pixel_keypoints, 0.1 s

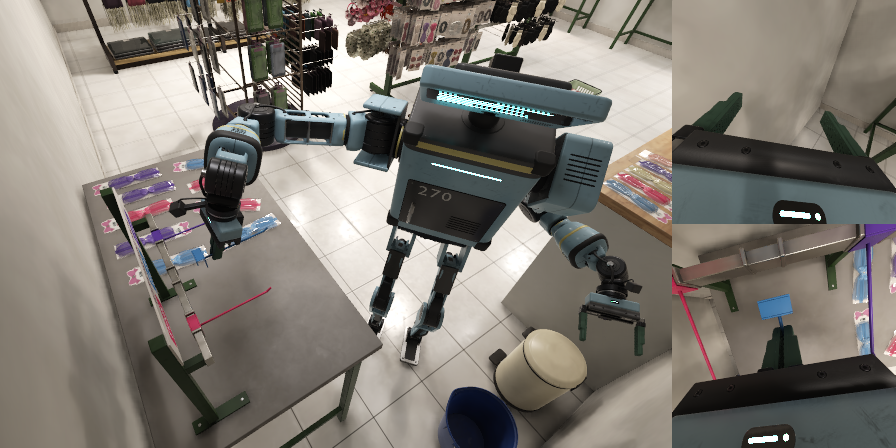R -273 64 808, -30 73 61, -55 -66 51, 3. L 713 310 925, -35 84 -41, -91 -19 37, 110. Base. Camera 996, 5 -67 -74

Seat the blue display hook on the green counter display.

R376483469372547474369539470 L772612500
